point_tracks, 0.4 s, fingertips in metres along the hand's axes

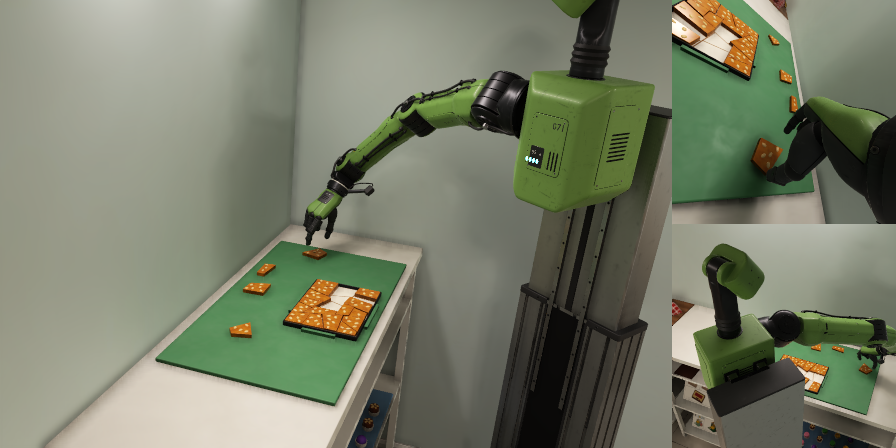R -51 39 1845, -20 88 43, -64 21 -73, 43, tips 15 7 125, 15 86 125, 7 43 74, -10 40 66. Base. Camera 1618, 7 -93 -36
0: (325.1, 199.2, 1.794)
1: (324.3, 234.3, 1.868)
2: (309.7, 239.3, 1.822)
3 thumb: (0.015, 0.007, 0.125)
4 index: (0.015, 0.086, 0.125)
5 middle: (0.007, 0.043, 0.074)
6 ring: (-0.010, 0.040, 0.066)
base: (0.000, 0.000, 0.000)

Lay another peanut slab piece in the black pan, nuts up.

0: (325.8, 202.2, 1.794)
1: (324.3, 236.7, 1.870)
2: (309.7, 241.7, 1.825)
4 index: (0.015, 0.087, 0.125)
6 ring: (-0.010, 0.040, 0.065)
